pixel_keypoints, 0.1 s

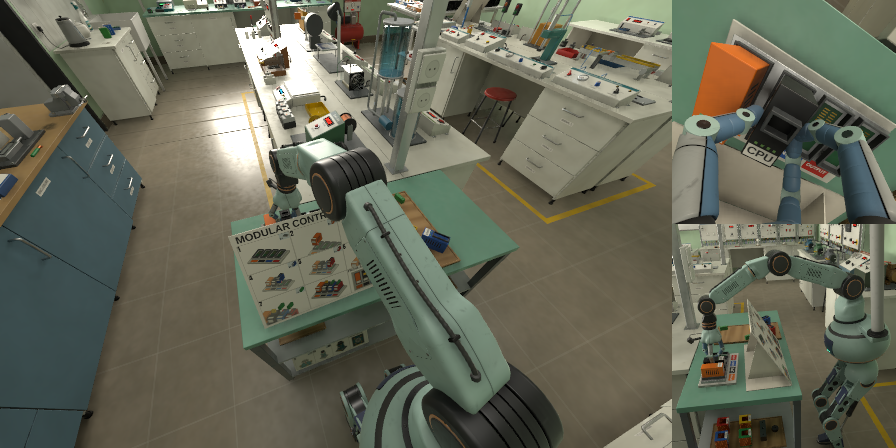R -172 -18 866, -10 65 75, 94 -19 29, 28, tips 0 -32 146, 5 16 139, -6 16 140. Base. Camera 728, 0 -64 -77

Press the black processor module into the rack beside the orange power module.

R451455502445494500461489503t500497500i503502500m497501500 B500500500
